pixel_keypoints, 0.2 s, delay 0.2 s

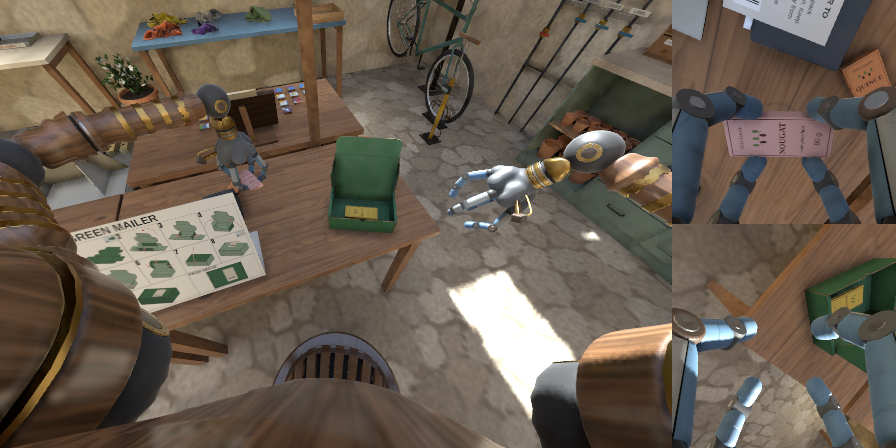R 385 -47 681, -47 35 81, -33 -92 20, 80, tips 0 -50 179, 50 0 179, 0 50 179, -49 0 179. L -331 -174 842, 0 56 83, -100 -2 2, 68, tips 0 44 178, 43 1 178, -2 -44 178, -44 -2 177. Base. Camera 1536, 0 -56 -83

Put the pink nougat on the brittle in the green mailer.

R667448499631496501619456498t500500500i500500500m500500500r500500500 L425395482424435480443433487t500490496i487489496m511512496r514511495 B500500500
